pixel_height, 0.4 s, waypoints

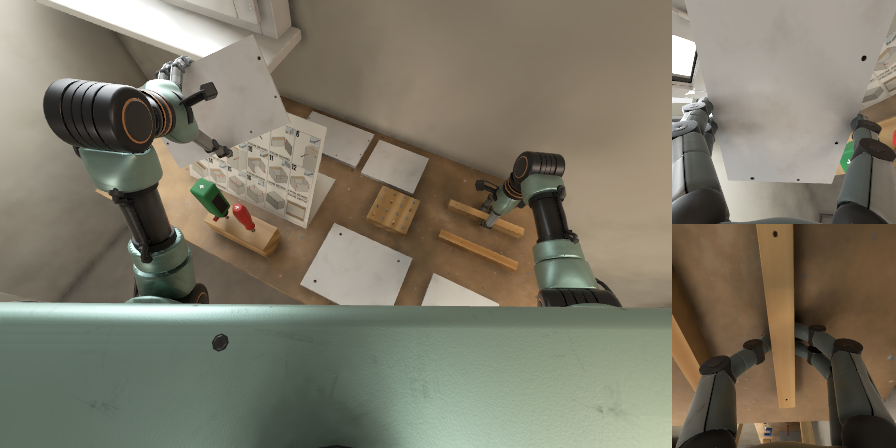R 433 726 360, 1 100 0, 46 0 89, 17, tips 0 -19 144, 12 15 146, -12 15 146. L -241 377 406, 3 66 75, 36 70 -62, 126, tips 0 82 142, 12 -80 143, -12 -80 143. Base. Camera 744, 0 91 42, 100 0 0

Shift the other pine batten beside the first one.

R484216019500500500503t500497500i500502500m500502500 L204109368500500500500t500457509i500534509m500535509 B500500500
